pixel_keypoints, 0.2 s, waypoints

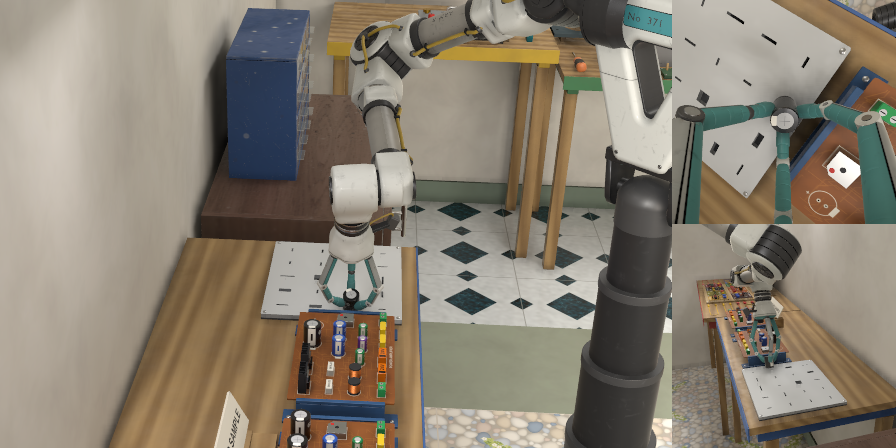R 27 136 1940, 0 66 75, -5 75 -66, 21, tips 0 -17 197, 12 13 199, -15 7 200. Base. Camera 1033, 2 -89 -45

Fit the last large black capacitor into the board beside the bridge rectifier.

R516526509515583508513622493t500538483i454467470m549473469 B500500500
